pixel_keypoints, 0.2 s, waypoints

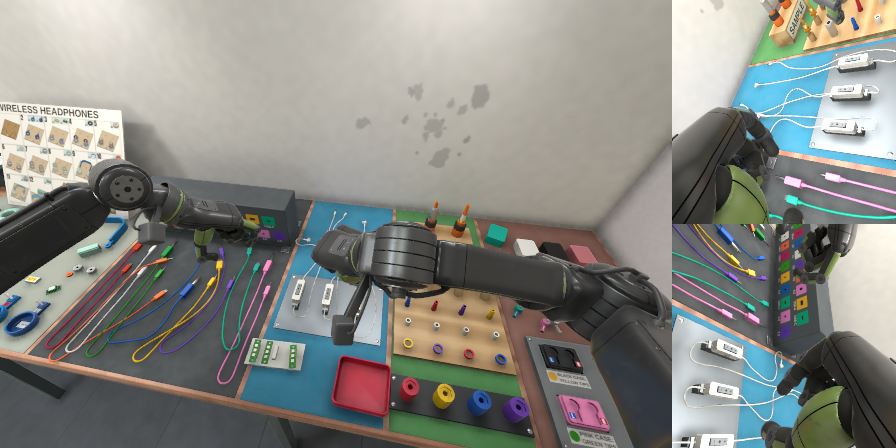R 10 91 517, 15 46 87, -82 -44 37, 15, tips 15 25 124, 15 68 125, 6 44 74, -10 40 66, -22 39 59. L -206 58 566, 2 74 67, -85 36 -38, 33, tips 15 -14 109, 16 -80 109, 6 -44 75, -10 -40 66, -21 -39 60. Base. Camera 585, 0 -74 -67

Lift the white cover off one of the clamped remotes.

R459577596483599592464590583t500499500i500501500m500500499r500500499l500500499 L374493551378561554407552535t500500500i500500500m500500500r500500500l500500501 B500500500
